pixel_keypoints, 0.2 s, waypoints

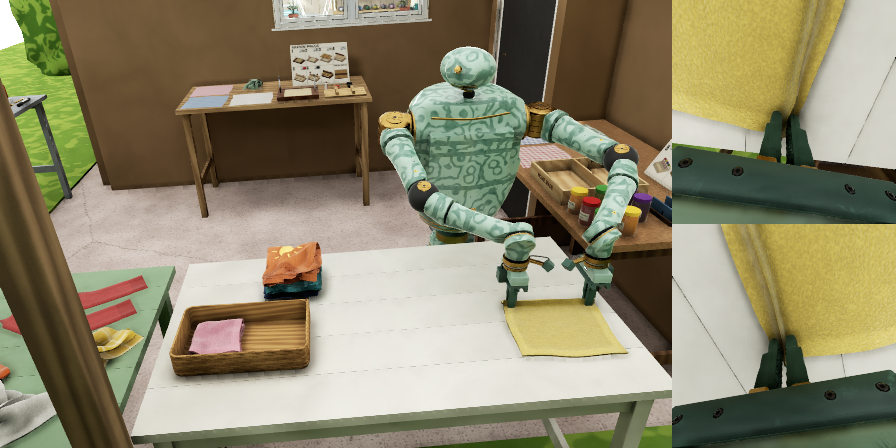R 496 221 1460, 6 88 48, -4 48 -88, 7. L 710 213 1451, 5 88 47, 2 -47 88, 7. Base. Camera 1736, -5 -88 -48

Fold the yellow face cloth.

R677559502671608500673613505 L756553502746601505751612500 B500500500
